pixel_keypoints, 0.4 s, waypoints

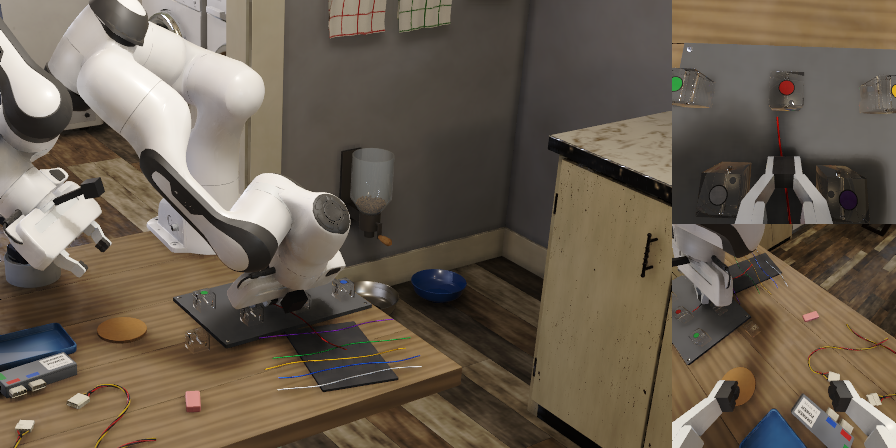R -382 49 1742, 72 68 13, -19 38 -91, 80. L -114 131 1975, -38 53 76, 81 -20 55, 0. Camera 1823, 4 -92 -40

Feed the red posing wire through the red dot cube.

R197467500 L459559500441606501429612499
